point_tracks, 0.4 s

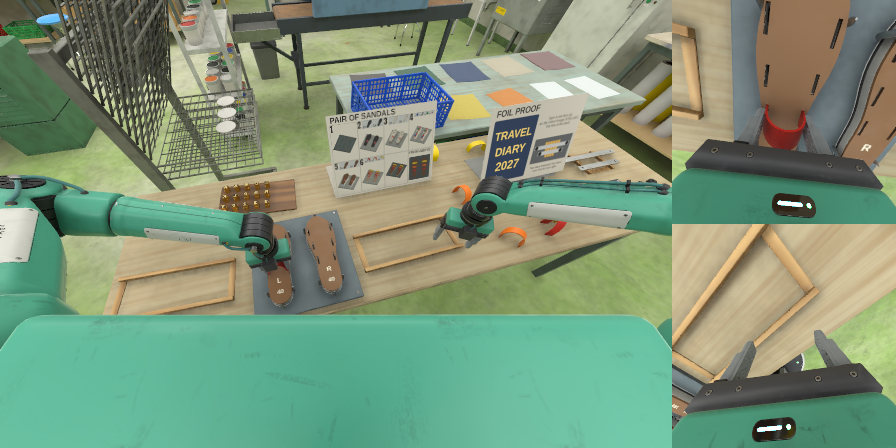R 359 49 691, 0 54 84, 96 25 -16, 87. L -182 132 688, 0 55 84, 97 -21 13, 54. Base. Head 0 57. Camera 1507, 0 -55 -84
0: (471.1, 216.7, 0.590)
1: (433.5, 234.4, 0.699)
2: (469.5, 243.3, 0.682)
10: (265.6, 248.3, 0.588)
11: (287.8, 263.2, 0.693)
12: (263.5, 268.8, 0.683)
base: (0.000, 0.000, 0.000)
head: (0.000, 0.991)

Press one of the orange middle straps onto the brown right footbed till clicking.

0: (471.7, 216.2, 0.588)
1: (433.9, 234.0, 0.697)
2: (470.0, 243.0, 0.680)
10: (265.4, 247.8, 0.585)
11: (289.5, 262.4, 0.692)
12: (261.5, 268.9, 0.680)
